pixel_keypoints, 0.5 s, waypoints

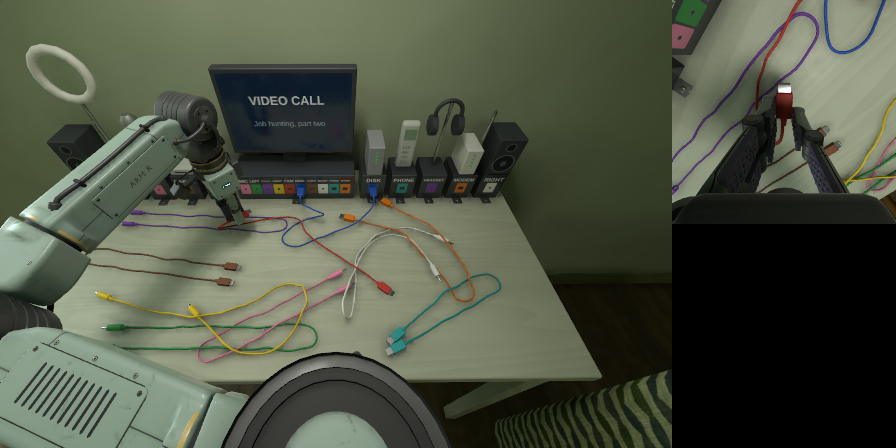R -229 -23 655, 4 62 79, 66 57 -49, 16. Base. Head 0 50. Camera 573, 0 -65 -76

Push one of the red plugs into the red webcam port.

R358400572372456552383457576 B500500500
